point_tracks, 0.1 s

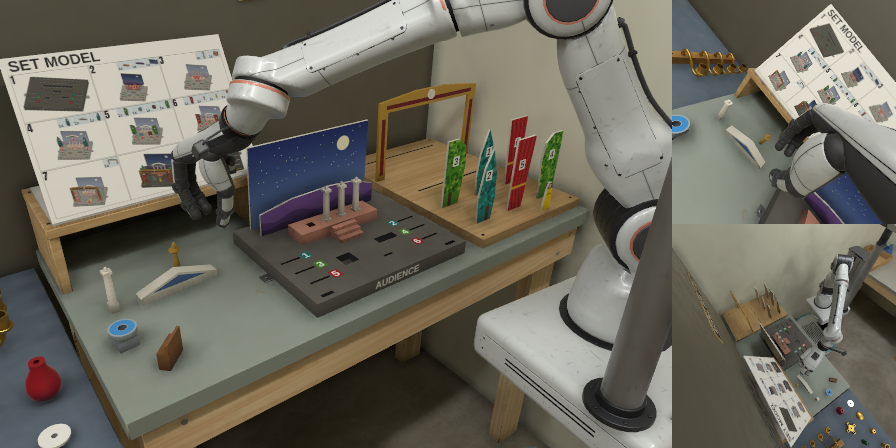R -223 -21 1016, 1 81 59, -80 -35 49, 35, tips 21 38 177, 34 94 178, 9 94 178, -14 57 94, -30 55 85. Base. Camera 1436, 1 -88 -48
0: (199.5, 151.4, 0.946)
1: (220.3, 216.2, 1.003)
2: (199.2, 205.9, 1.030)
3: (0.021, 0.038, 0.177)
4: (0.034, 0.094, 0.178)
5: (0.009, 0.094, 0.178)
6: (-0.014, 0.057, 0.094)
7: (-0.030, 0.055, 0.085)
base: (0.000, 0.000, 0.000)

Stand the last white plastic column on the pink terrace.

0: (160.9, 159.3, 0.924)
1: (185.7, 223.6, 0.985)
2: (162.0, 214.4, 1.007)
3: (0.022, 0.039, 0.177)
6: (-0.014, 0.057, 0.093)
